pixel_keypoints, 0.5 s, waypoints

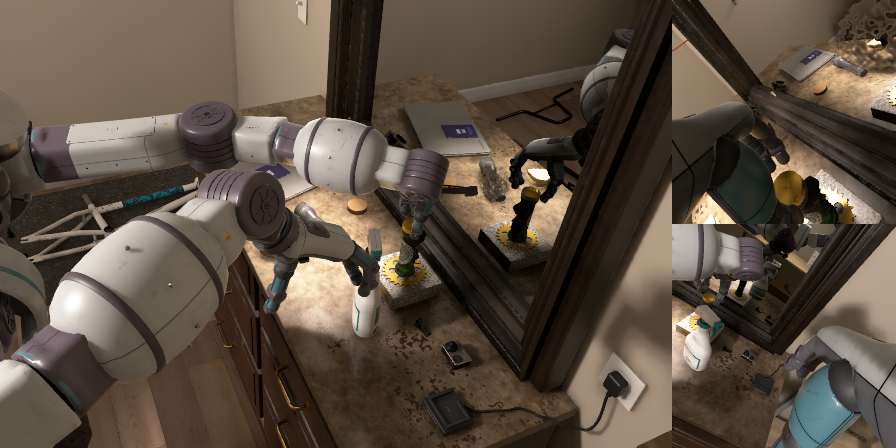R -29 103 986, -5 75 66, 92 -21 32, 119, tips 21 -14 152, 30 130 154, 6 130 155. L 175 -9 1459, -4 73 69, 3 69 -73, 54, tips 21 -20 153, 30 -95 155, 5 -95 155. Base. Camera 2052, 5 -75 -66

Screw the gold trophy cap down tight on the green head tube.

R483512500 L582435498577509502573483495t500492500i500505500m500510500 B500500500
